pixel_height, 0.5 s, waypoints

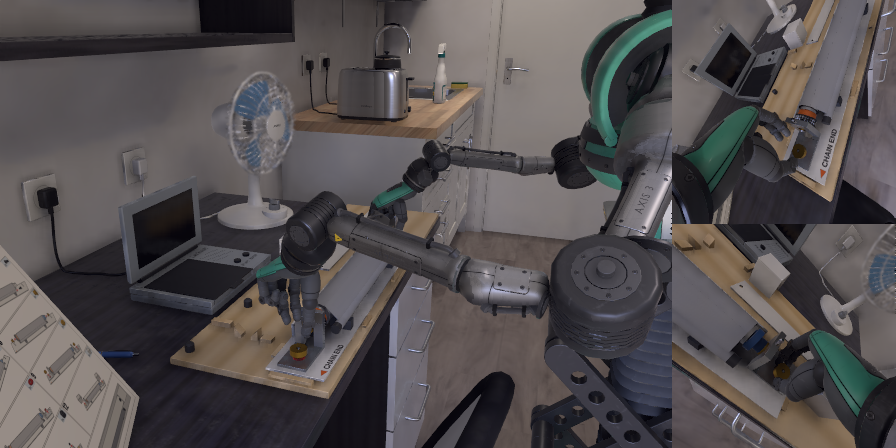R 120 471 1264, 1 100 0, -98 1 20, 18, tips 13 30 124, 24 61 125, 7 65 126, -10 43 56, -22 42 50. L -57 424 771, 1 100 0, 46 0 -89, 35, tips 16 -22 124, 23 -72 125, 6 -72 126, -10 -40 66, -22 -39 60. Base. Camera 511, 0 33 94, 100 0 0

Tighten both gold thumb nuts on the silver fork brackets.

R386235041500534500485t509524491i497490497m499485493r500500500l501499500 L298320087500500500501t500500500i500500500m500500500r500500499l500500500 B500500500
